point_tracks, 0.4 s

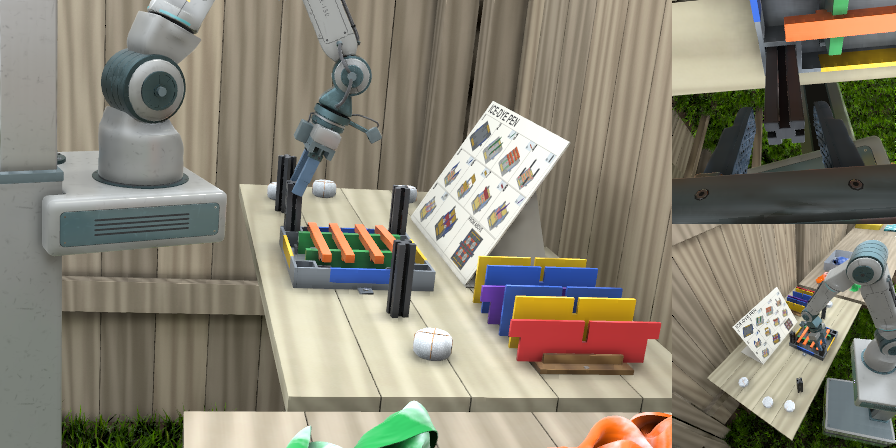R -70 -72 1752, -44 88 19, 15 29 -95, 44. Base. Camera 544, 8 -96 -28
0: (325.3, 125.5, 1.728)
1: (294.7, 179.7, 1.782)
2: (298.8, 188.4, 1.721)
base: (0.000, 0.000, 0.000)

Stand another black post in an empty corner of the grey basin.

0: (324.3, 98.4, 1.738)
1: (294.5, 153.8, 1.791)
2: (300.3, 161.7, 1.731)
